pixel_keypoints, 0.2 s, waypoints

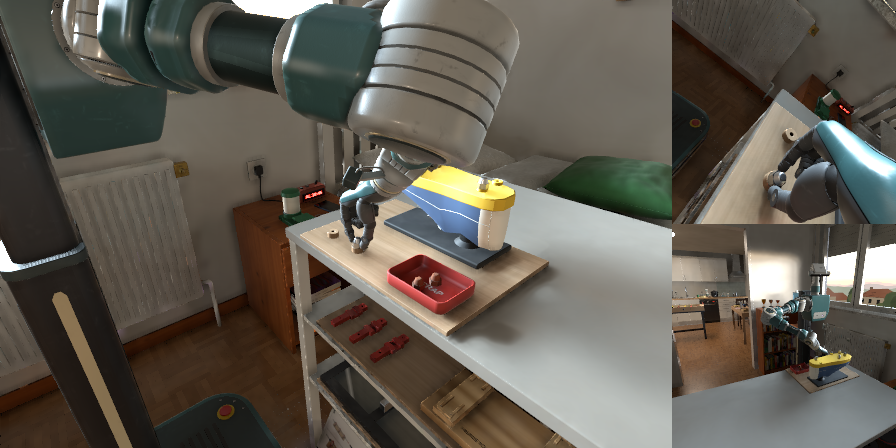R 43 30 743, 3 89 45, -61 -34 71, 8, tips 15 31 124, 15 64 125, 6 43 74, -10 40 66, -21 39 59. Base. Camera 397, -4 -89 -45

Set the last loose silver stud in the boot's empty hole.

R521436500525526503518519497t500502500i500496500m500500500r500500500l500500500 B500500500
